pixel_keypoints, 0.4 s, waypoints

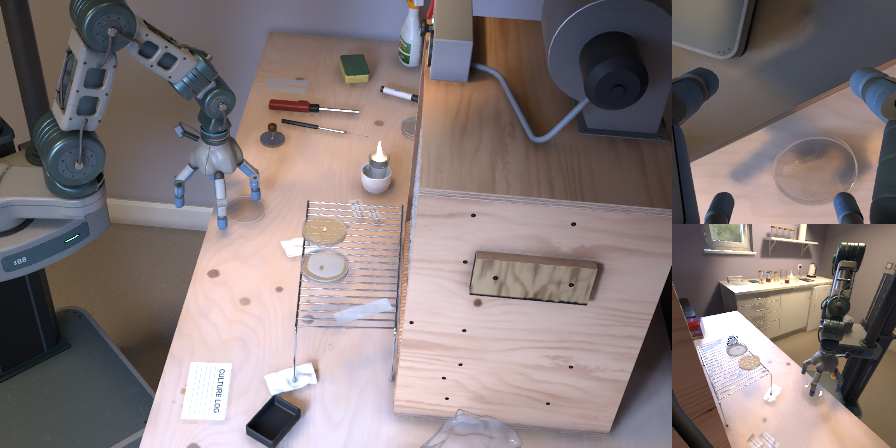R -254 -58 1976, -5 75 66, 98 -10 19, 144, tips 0 -81 158, 82 0 158, 0 82 158, -82 0 158. Camera 1302, 3 -75 -66

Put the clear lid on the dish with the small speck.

R383383510346454510423443510t500500500i500500499m500500499r500500499
